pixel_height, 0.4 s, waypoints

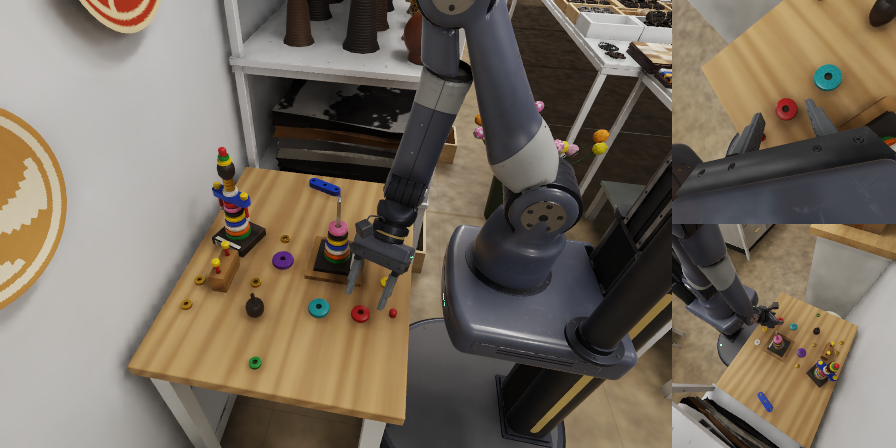R 73 628 467, -30 81 -51, -86 0 51, 60. Base. Camera 677, 2 68 73, 100 -2 0

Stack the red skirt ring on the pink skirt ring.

R360310017500500500493 B500500500
